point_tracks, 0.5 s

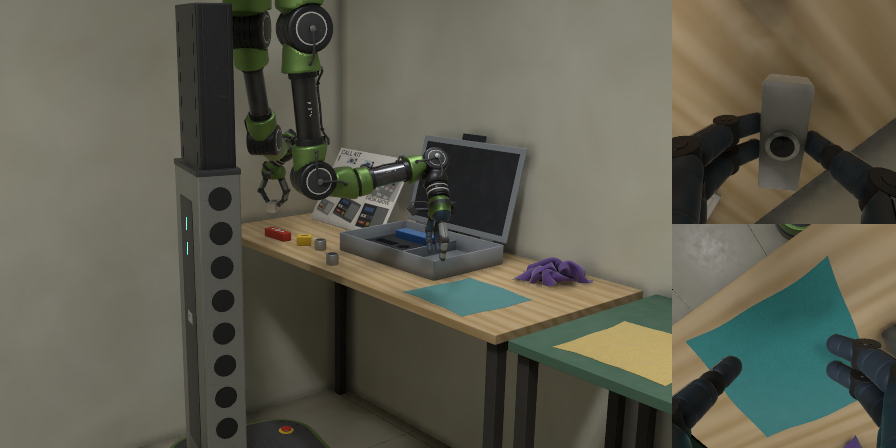R 276 72 2258, 0 97 23, -16 -23 96, 66, tips 0 -42 145, 12 41 147, -12 41 147. L -228 -82 3090, 0 97 23, -97 -6 25, 28, tips 0 22 144, 12 -23 146, -12 -23 146. Base. Camera 712, 0 -97 -23
0: (438.3, 206.3, 2.230)
1: (441.7, 254.0, 2.217)
2: (432.8, 245.7, 2.299)
3: (0.000, -0.042, 0.145)
4: (0.012, 0.041, 0.147)
5: (-0.012, 0.041, 0.147)
10: (272.6, 168.7, 3.063)
11: (267.0, 200.5, 3.096)
12: (279.3, 201.1, 3.084)
13: (0.000, 0.022, 0.144)
14: (0.012, -0.023, 0.146)
15: (-0.012, -0.023, 0.146)
base: (0.000, 0.000, 0.000)

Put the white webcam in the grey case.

0: (438.4, 206.4, 2.230)
1: (441.8, 254.1, 2.217)
2: (432.9, 245.8, 2.300)
3: (0.000, -0.043, 0.145)
10: (301.2, 167.9, 2.978)
11: (298.6, 200.2, 3.018)
12: (304.4, 201.6, 2.994)
13: (0.000, -0.002, 0.134)
14: (0.012, -0.002, 0.139)
15: (-0.012, -0.002, 0.139)
